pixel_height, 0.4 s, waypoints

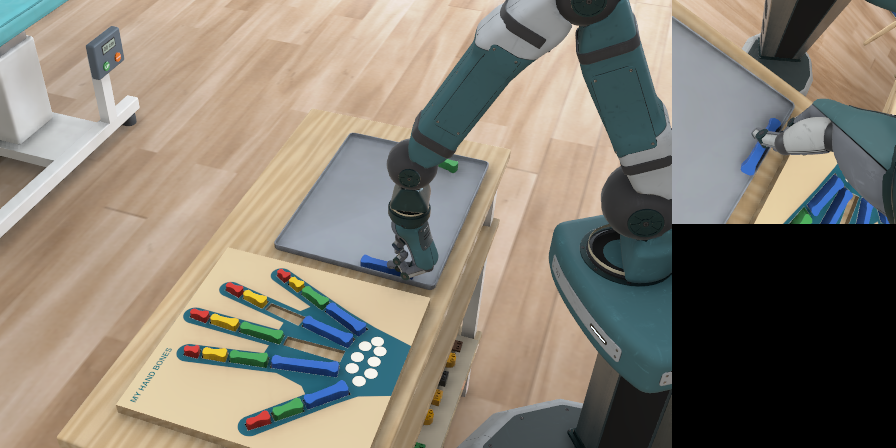R 89 964 1055, -52 80 31, 69 60 -40, 0, tips 55 41 118, 21 45 120, 5 41 64. Base. Camera 1001, 0 64 77, 100 0 0

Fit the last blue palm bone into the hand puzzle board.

R390271023500498500500t500499501i500500500m500499500 B500500500
